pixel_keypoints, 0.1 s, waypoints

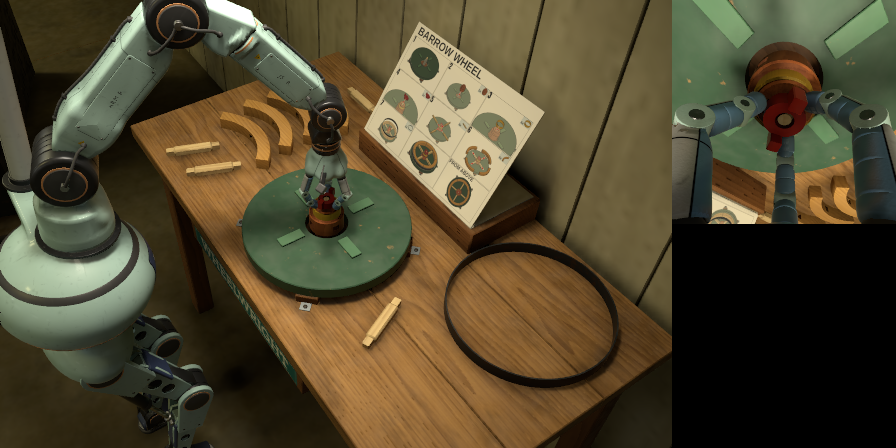R -21 -56 1543, 0 69 73, -81 -43 40, 37, tips 0 -26 147, 23 13 147, -24 15 147. Base. Camera 1207, 0 -69 -73

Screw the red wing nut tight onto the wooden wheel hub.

R489400500493472497487450504t500499500i501501500m506496500 B500500500
